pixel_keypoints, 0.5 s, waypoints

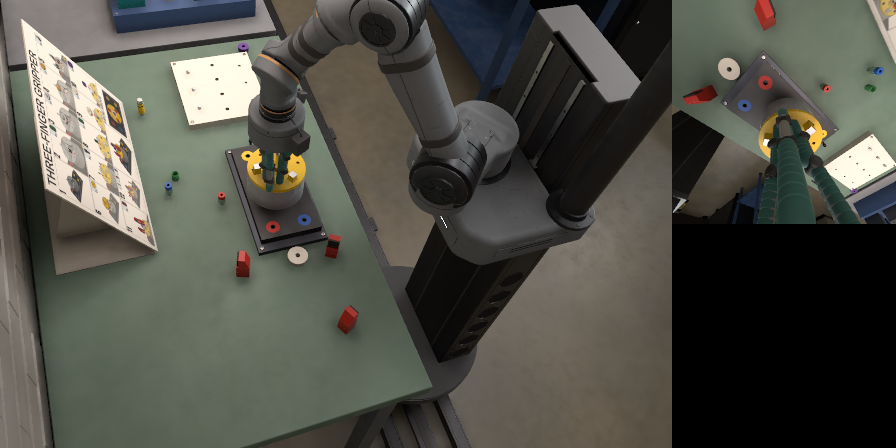R -128 -89 1287, -13 56 82, -95 17 -26, 17. Base. Camera 1138, 12 -56 -82

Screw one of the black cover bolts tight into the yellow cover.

R438373500440431498431433502 B500500500
